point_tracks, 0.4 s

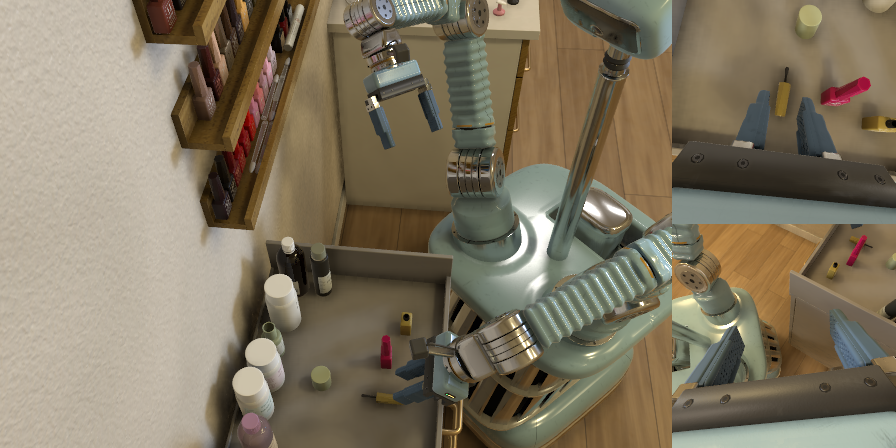R 138 -166 1251, 35 93 8, -86 35 -37, 94. L 112 260 1110, -58 43 69, 15 -78 61, 32. Camera 1101, -7 -63 -78
0: (388.3, 69.2, 1.242)
1: (436.3, 122.5, 1.272)
2: (384.8, 141.6, 1.230)
10: (456.5, 362.5, 1.027)
11: (405.5, 369.7, 1.126)
12: (402.7, 399.4, 1.094)

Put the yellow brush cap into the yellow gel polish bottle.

0: (388.3, 69.1, 1.242)
1: (436.3, 122.5, 1.272)
2: (384.8, 141.5, 1.230)
10: (453.2, 365.7, 1.036)
11: (402.7, 372.5, 1.135)
12: (400.0, 402.1, 1.103)
